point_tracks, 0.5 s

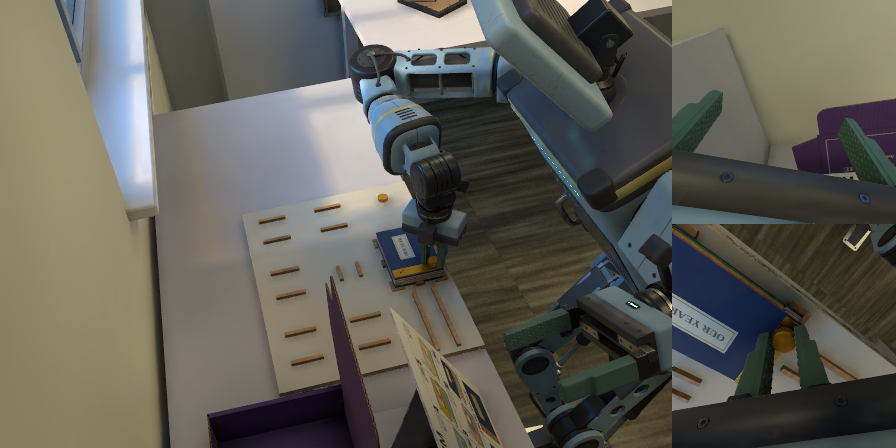R 190 68 1430, 7 74 67, 88 26 -39, 21. L 207 138 737, -94 32 -12, -20 -24 95, 110. Base. Camera 1855, -8 -74 -66
0: (433.4, 211.8, 1.349)
1: (422.6, 254.9, 1.438)
2: (442.2, 260.9, 1.422)
10: (647.4, 320.8, 0.752)
11: (513.2, 335.6, 0.799)
12: (574.4, 390.0, 0.675)
base: (0.000, 0.000, 0.000)

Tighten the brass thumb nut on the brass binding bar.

0: (433.6, 211.9, 1.349)
1: (432.7, 254.2, 1.437)
2: (432.9, 261.5, 1.423)
10: (647.6, 320.6, 0.751)
11: (513.4, 335.5, 0.799)
12: (574.5, 390.0, 0.675)
